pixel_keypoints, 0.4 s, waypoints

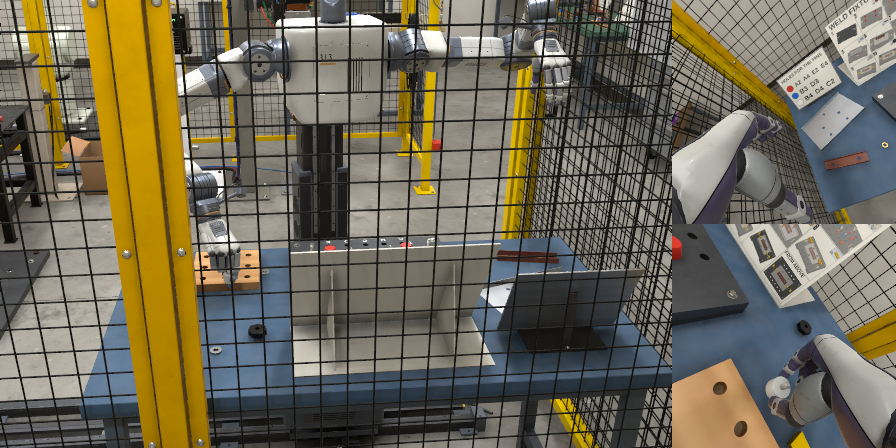R -258 123 1772, 0 91 41, 57 34 -75, 12, tips 15 27 124, 15 63 125, 7 44 68, -10 40 60, -21 40 54. L 528 -329 1872, 0 91 41, -16 -41 90, 96, tips 15 12 123, 21 -106 124, 4 -106 125, -13 -107 122, -28 -104 102. Base. Camera 910, 0 -91 -42

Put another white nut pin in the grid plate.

R426493505426559502430563507t502523492i503480492m500500497r500501498l500501497 L710236500 B500500500
